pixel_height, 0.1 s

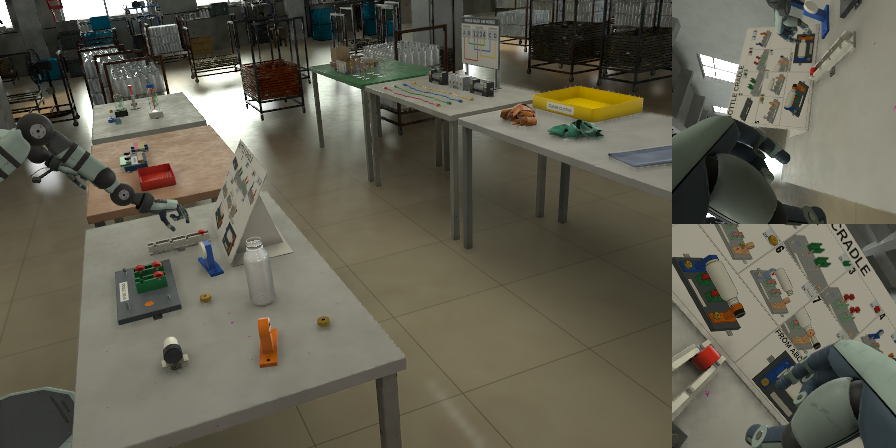R -569 692 1709, 28 95 10, 89 -30 34, 23, tips 13 15 105, 13 64 105, 5 36 62, -8 34 55. L -954 621 1980, 39 88 27, -89 28 37, 30, tips 13 -10 105, 13 -68 105, 5 -36 62, -8 -34 55. Base. Camera 794, -4 40 92, 100 10 0

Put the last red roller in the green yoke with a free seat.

R187221091500500500499t500500500m500500500r500500500 L088184173500500500501t500500500i500500500m500499499r500500500 B500500500
